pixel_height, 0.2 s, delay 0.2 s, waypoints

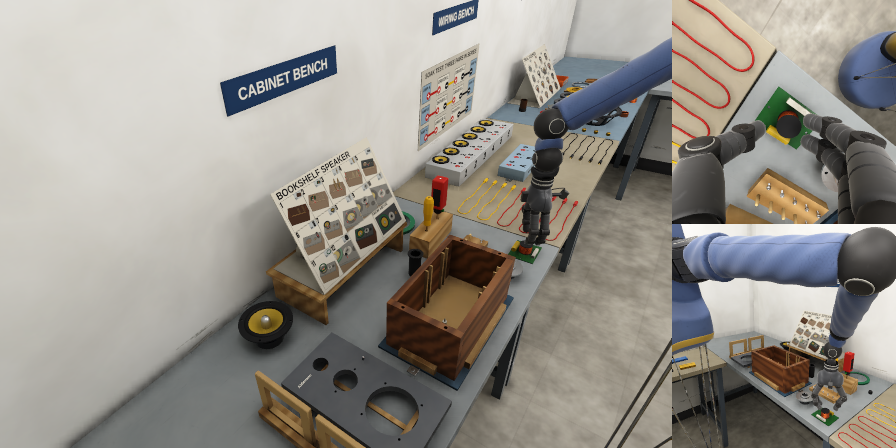R 576 820 1111, 1 100 0, -9 0 -100, 48, tips 0 -36 177, 15 34 178, -15 34 178. Base. Camera 890, -3 56 83, 100 6 0

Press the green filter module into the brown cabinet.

R528235060501500501501t500500500i500500500m500500500 B500500500
